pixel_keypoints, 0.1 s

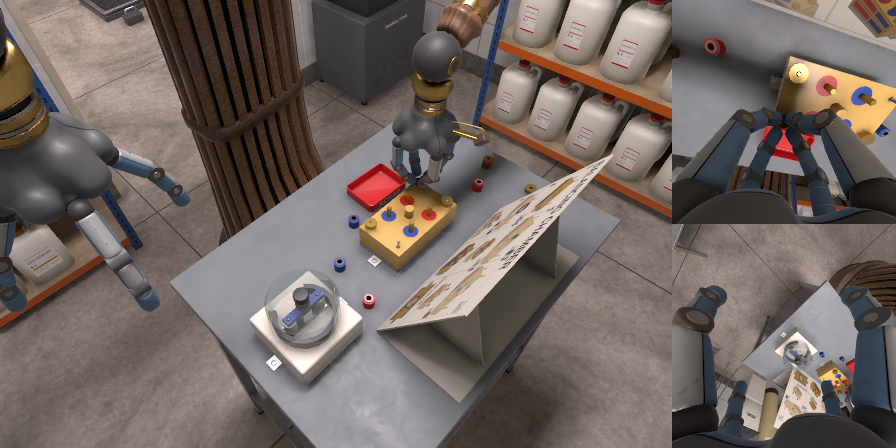R -288 24 569, 5 63 78, 72 -56 41, 195, tips 0 -110 179, 109 0 179, 0 109 179, -109 0 179. L 182 -106 998, 4 63 78, 25 75 -62, 13, tips 0 17 179, 17 0 180, 0 -16 179, -17 0 179. Base. Camera 816, -5 -63 -78

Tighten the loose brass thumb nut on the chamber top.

R218425500t500500500i500500500m500500500r500500500 L588361500588432501577419498t500500500i500500500m500500499r500500500 B500500500
